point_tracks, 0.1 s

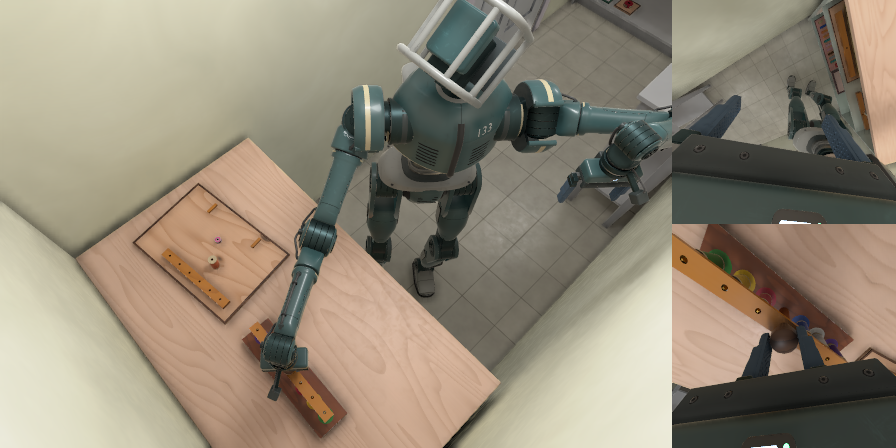R -122 369 1251, 1 45 89, -100 3 -1, 34. L 576 -65 1108, 1 45 89, -100 4 0, 110. Base. Camera 1421, -1 -45 -89
0: (282.8, 356.7, 1.144)
1: (298.2, 365.9, 1.251)
2: (277.2, 366.6, 1.251)
10: (613.4, 165.5, 1.001)
11: (558.8, 195.7, 1.108)
12: (615.6, 193.7, 1.108)
base: (0.000, 0.000, 0.000)

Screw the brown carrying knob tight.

0: (282.2, 356.6, 1.144)
1: (300.6, 365.6, 1.252)
2: (273.7, 366.8, 1.251)
10: (613.3, 165.4, 1.001)
11: (558.6, 195.7, 1.107)
12: (615.5, 193.7, 1.108)
